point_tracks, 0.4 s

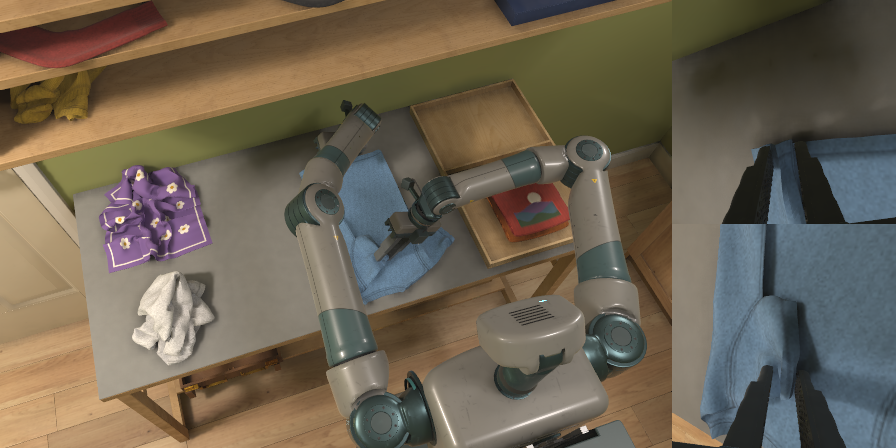R 124 79 1515, -44 56 71, 84 -4 55, 24. L -54 -156 1652, -47 37 80, 85 -6 53, 24. Base. Camera 2191, -1 -49 -87
0: (407.9, 228.1, 1.431)
1: (376.6, 254.4, 1.503)
2: (390.0, 253.3, 1.527)
10: (335.7, 147.0, 1.556)
11: (322.3, 167.2, 1.664)
12: (308.8, 167.4, 1.641)
base: (0.000, 0.000, 0.000)

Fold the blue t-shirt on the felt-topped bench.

0: (413.1, 225.8, 1.429)
1: (381.0, 252.2, 1.501)
2: (395.3, 251.1, 1.526)
10: (340.2, 144.7, 1.554)
11: (326.8, 165.0, 1.662)
12: (312.5, 165.2, 1.638)
